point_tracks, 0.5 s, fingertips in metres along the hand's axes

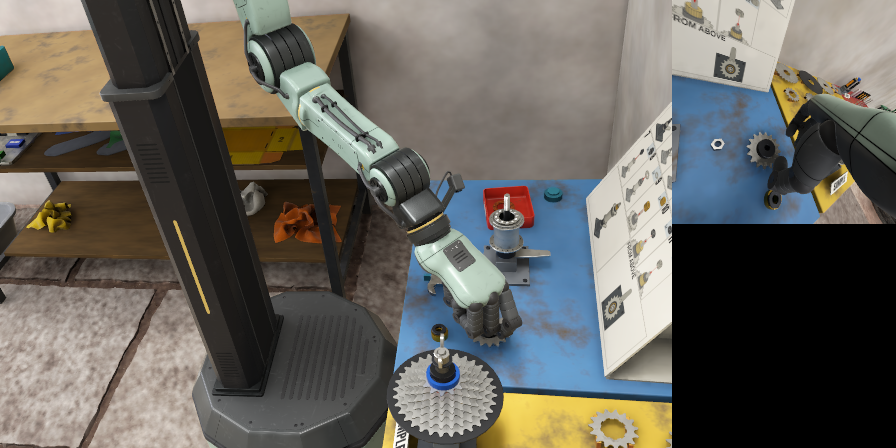R 220 153 1060, 17 79 59, 60 40 -70, 25, tips 22 26 129, 22 87 130, 8 52 90, -13 48 80. Base. Camera 1679, -14 -77 -62
0: (474.7, 264.4, 0.989)
1: (468.0, 316.1, 1.076)
2: (489.6, 330.7, 1.044)
3 thumb: (0.022, 0.026, 0.129)
4 index: (0.022, 0.087, 0.130)
5 middle: (0.008, 0.052, 0.090)
6 ring: (-0.013, 0.048, 0.080)
base: (0.000, 0.000, 0.000)

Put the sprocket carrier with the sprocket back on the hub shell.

0: (482.4, 269.3, 1.011)
1: (475.2, 319.6, 1.098)
2: (496.6, 334.0, 1.066)
4 index: (0.022, 0.087, 0.131)
5 middle: (0.007, 0.052, 0.089)
